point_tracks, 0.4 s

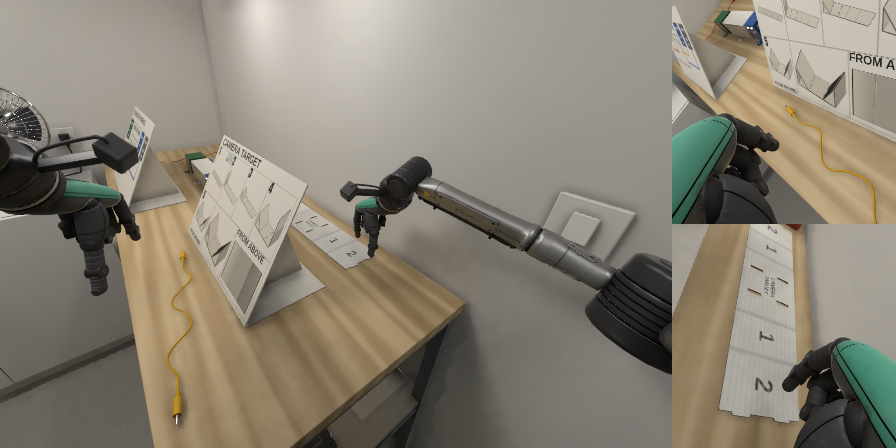R 67 41 649, -6 87 49, -30 -49 82, 42, tips 15 7 125, 15 86 126, 6 44 74, -10 40 66, -21 39 60. L -305 45 388, -3 86 51, 23 51 -83, 72, tips 15 12 123, 15 -106 124, 6 -44 75, -10 -40 66, -22 -39 59. Base. Camera 455, 3 -86 -51
0: (369.8, 193.3, 0.590)
1: (368.8, 247.9, 0.623)
2: (358.4, 233.5, 0.674)
3: (0.015, 0.007, 0.125)
4: (0.015, 0.086, 0.126)
5: (0.006, 0.044, 0.074)
6: (-0.010, 0.040, 0.066)
7: (-0.021, 0.039, 0.060)
10: (80.4, 174.1, 0.327)
11: (102.4, 277.1, 0.350)
12: (130.5, 237.3, 0.427)
13: (0.015, 0.012, 0.123)
14: (0.015, -0.106, 0.124)
15: (0.006, -0.044, 0.075)
16: (-0.010, -0.040, 0.066)
17: (-0.022, -0.039, 0.059)
base: (0.000, 0.000, 0.000)

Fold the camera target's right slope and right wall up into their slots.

0: (354.9, 199.8, 0.668)
1: (354.3, 247.8, 0.703)
2: (346.0, 234.8, 0.754)
3: (0.015, 0.008, 0.125)
4: (0.014, 0.086, 0.126)
5: (0.006, 0.043, 0.074)
7: (-0.021, 0.039, 0.059)
10: (80.2, 174.2, 0.327)
11: (102.5, 277.2, 0.350)
12: (130.5, 237.4, 0.426)
16: (-0.010, -0.041, 0.066)
17: (-0.021, -0.039, 0.059)
